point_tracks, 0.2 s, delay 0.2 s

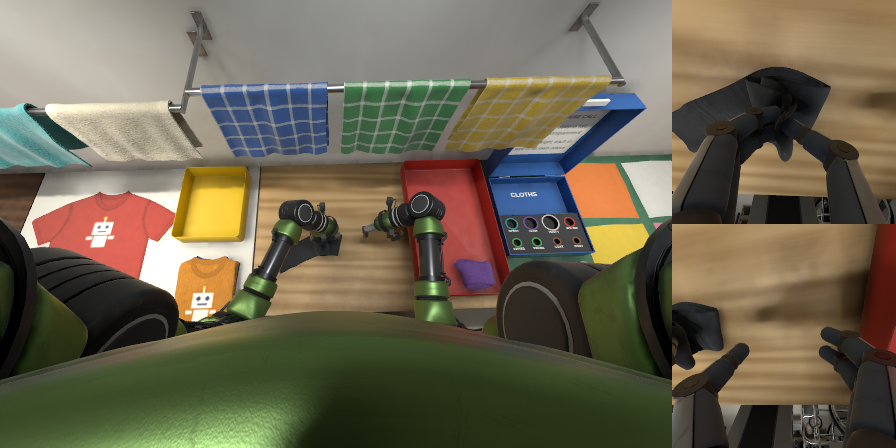R 150 37 902, -9 36 93, 100 3 8, 78, tips 0 -48 146, 12 48 146, -12 47 147. L -38 53 934, 0 37 93, 100 1 0, 0, tips 0 6 142, 12 -12 146, -12 -11 145. Base. Head 0 69. Camera 956, 0 -36 -93
0: (388.8, 220.9, 0.790)
1: (364.9, 233.5, 0.898)
2: (393.3, 234.4, 0.906)
3: (0.000, -0.048, 0.146)
4: (0.012, 0.048, 0.146)
5: (-0.012, 0.047, 0.147)
10: (322.8, 225.9, 0.822)
11: (327.0, 238.2, 0.934)
12: (321.3, 238.1, 0.934)
13: (0.000, 0.006, 0.142)
14: (0.012, -0.012, 0.146)
15: (-0.012, -0.011, 0.145)
base: (0.000, 0.000, 0.000)
head: (0.001, 1.199)

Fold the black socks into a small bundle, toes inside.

0: (388.8, 220.9, 0.790)
1: (364.8, 233.6, 0.898)
2: (393.3, 234.5, 0.905)
4: (0.012, 0.047, 0.147)
10: (326.2, 226.1, 0.832)
11: (330.0, 238.3, 0.943)
12: (324.3, 238.1, 0.943)
13: (0.000, -0.006, 0.136)
14: (0.012, -0.001, 0.141)
15: (-0.012, -0.001, 0.141)
head: (0.002, 1.197)
